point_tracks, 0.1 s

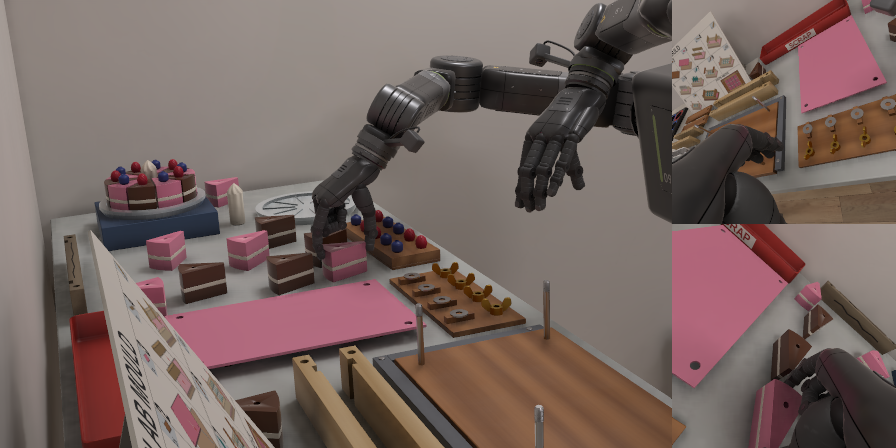R 13 35 1430, 7 96 28, -94 16 -31, 43, tips 15 7 124, 15 85 125, 6 44 67, -10 40 59, -21 39 54. L 291 -45 1247, 7 96 28, 76 -23 60, 96, tips 15 12 123, 21 -106 124, 4 -106 125, -13 -107 122, -28 -104 102. Base. Camera 1337, -7 -96 -28
0: (337.8, 170.3, 1.396)
1: (362.1, 242.6, 1.439)
2: (324.0, 249.3, 1.420)
3: (0.015, 0.007, 0.124)
4: (0.015, 0.085, 0.125)
5: (0.006, 0.044, 0.067)
6: (-0.010, 0.040, 0.059)
7: (-0.021, 0.039, 0.054)
10: (550.4, 101.1, 1.213)
11: (576.9, 180.9, 1.282)
12: (523.5, 198.9, 1.211)
13: (0.015, 0.012, 0.123)
14: (0.021, -0.106, 0.124)
15: (0.004, -0.106, 0.125)
16: (-0.013, -0.107, 0.122)
17: (-0.028, -0.104, 0.102)
base: (0.000, 0.000, 0.000)

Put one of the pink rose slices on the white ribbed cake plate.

0: (337.7, 166.6, 1.395)
1: (357.7, 239.8, 1.436)
2: (328.5, 244.9, 1.421)
3: (0.015, 0.019, 0.124)
4: (0.016, 0.073, 0.125)
5: (0.006, 0.044, 0.065)
6: (-0.010, 0.041, 0.057)
7: (-0.021, 0.040, 0.053)
10: (550.5, 101.0, 1.213)
11: (577.0, 180.9, 1.282)
12: (523.5, 198.8, 1.211)
